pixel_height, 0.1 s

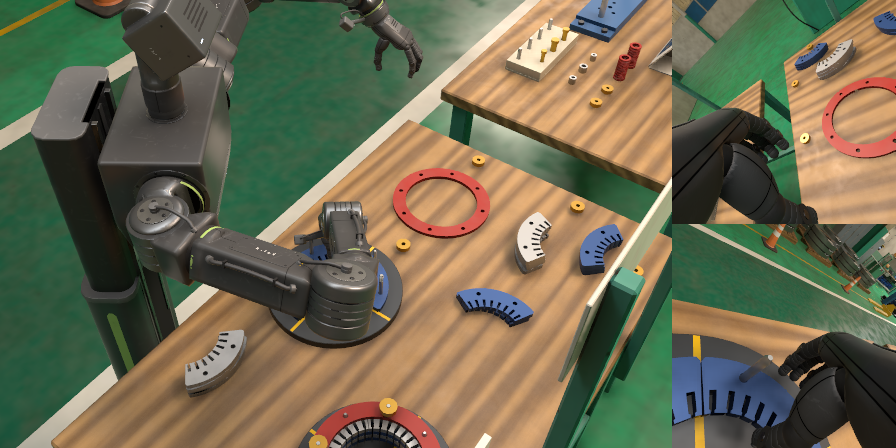R -24 1133 1016, 0 100 0, -15 0 99, 56, tips 13 6 105, 18 72 105, 3 76 105, -11 73 103, -23 74 92. L 120 935 1351, 1 100 0, -95 0 32, 58, tips 12 -4 105, 18 -75 105, 3 -75 105, -11 -75 102, -23 -76 91. Base. Camera 1172, -1 72 69, 100 1 0

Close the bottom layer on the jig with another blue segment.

R328231085500500500498t500500500i500501500m500496501r500500500l500500500 L394068238t500500500i500499500m500500500r500499500l500499500
